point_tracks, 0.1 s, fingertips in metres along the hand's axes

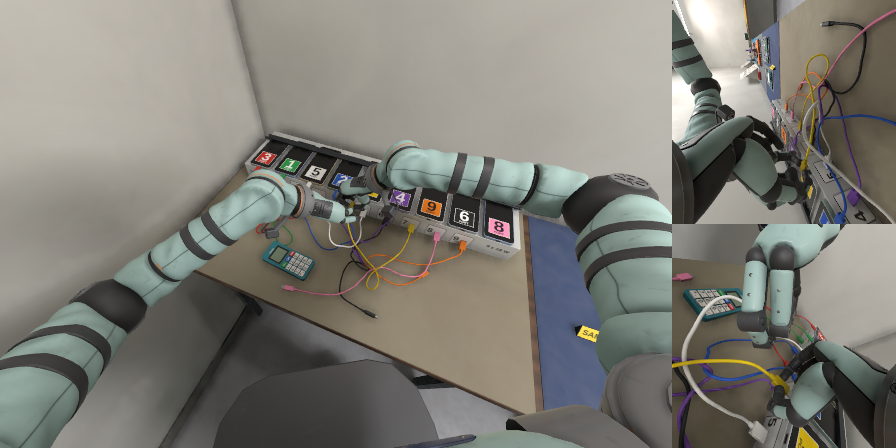R 37 -44 617, 0 50 87, -93 -32 19, 3, tips 14 26 90, 15 46 92, 6 37 53. L 10 -31 561, 27 -13 95, -93 -28 23, 18, tips 14 -18 90, 14 -61 92, 5 -37 63. Base. Head -9 46. Camera 1331, 2 -58 -82
0: (352.4, 174.4, 0.513)
1: (353.8, 207.2, 0.614)
2: (345.3, 204.4, 0.619)
3 thumb: (0.014, 0.026, 0.090)
4 index: (0.015, 0.046, 0.092)
5 middle: (0.006, 0.037, 0.053)
10: (322.9, 214.8, 0.446)
11: (331.9, 207.6, 0.565)
12: (347.1, 211.9, 0.556)
13 thumb: (0.014, -0.018, 0.090)
14 index: (0.014, -0.061, 0.092)
15 middle: (0.005, -0.037, 0.063)
base: (0.000, 0.000, 0.000)
head: (-0.149, 0.798)

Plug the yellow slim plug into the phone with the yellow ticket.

0: (357.4, 176.0, 0.528)
1: (357.4, 207.5, 0.631)
2: (350.3, 205.1, 0.634)
3 thumb: (0.015, 0.033, 0.087)
4 index: (0.017, 0.039, 0.088)
5 middle: (0.006, 0.038, 0.053)
10: (331.4, 213.0, 0.471)
11: (338.9, 206.4, 0.589)
12: (353.4, 210.5, 0.580)
14 index: (0.014, -0.061, 0.091)
